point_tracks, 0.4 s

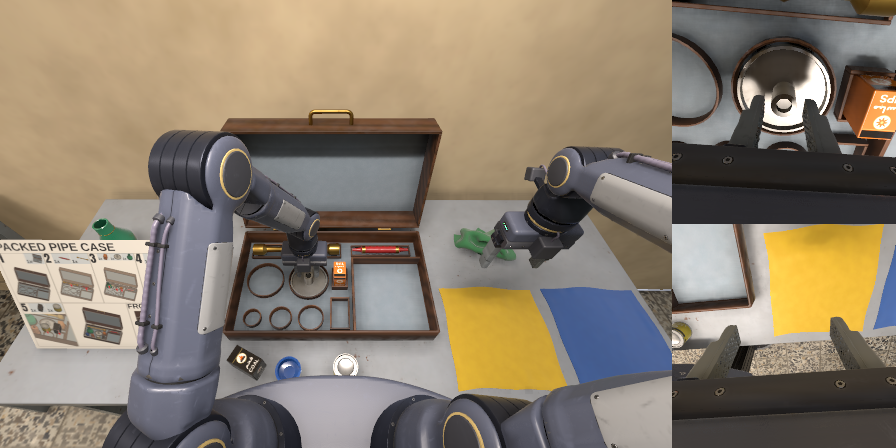R 333 70 579, 0 62 79, 100 0 0, 87. L -77 133 836, 0 62 78, 100 1 -1, 36. Base. Head 0 52. Camera 800, 0 -62 -78
0: (543.7, 220.5, 0.485)
1: (481.6, 259.7, 0.579)
2: (537.5, 259.8, 0.579)
10: (303.1, 247.0, 0.742)
11: (317.1, 271.3, 0.836)
12: (296.7, 271.2, 0.837)
base: (0.000, 0.000, 0.000)
head: (0.000, 0.901)

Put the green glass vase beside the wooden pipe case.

0: (543.6, 220.4, 0.485)
1: (481.5, 259.7, 0.579)
2: (537.4, 259.7, 0.579)
10: (302.9, 242.1, 0.726)
11: (316.8, 267.5, 0.820)
12: (296.0, 267.4, 0.820)
